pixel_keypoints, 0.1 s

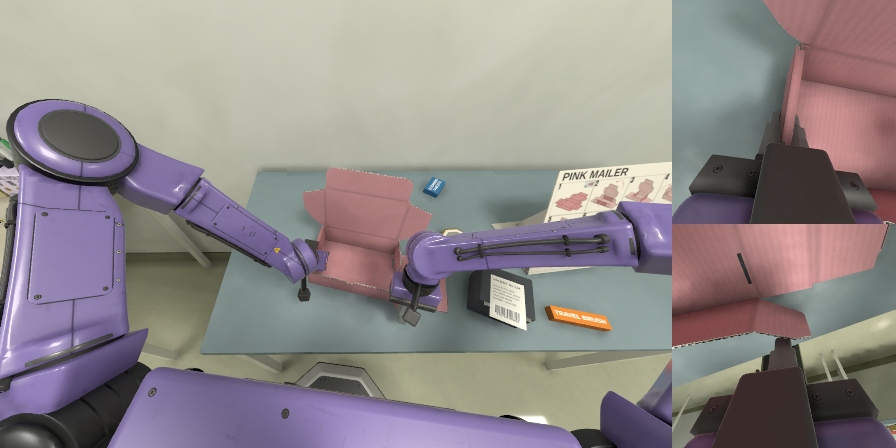R 158 219 532, -7 79 60, 97 20 -16, 0. L -58 96 673, 13 9 99, 97 19 -14, 14. Base. Camera 614, 0 -62 -79

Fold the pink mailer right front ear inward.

R590573535569619531580623530 L470551510484548509477545507 B500500500
